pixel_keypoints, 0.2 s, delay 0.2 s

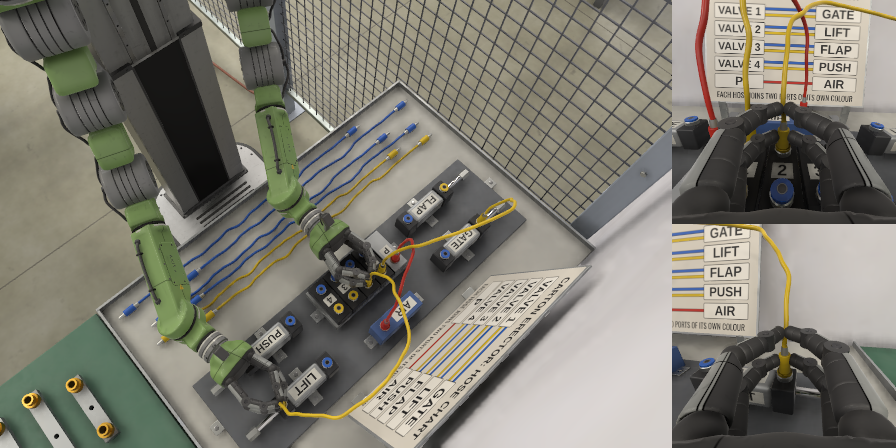R -112 334 1008, 80 55 -26, -60 72 -34, 0, tips 18 -6 148, 18 8 147, -18 12 146, -18 -11 146. L 63 106 1113, 68 67 -31, -73 61 -29, 0, tips 19 6 147, 18 -8 147, -18 -12 146, -18 11 146. Base. Camera 1159, 1 -40 -91

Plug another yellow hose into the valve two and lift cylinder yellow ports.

R394702496444756496437769496t500531479i500459470m500460472r500540473 L492517496527579497533570497t500470480i500541470m500539474r500462474 B500500500
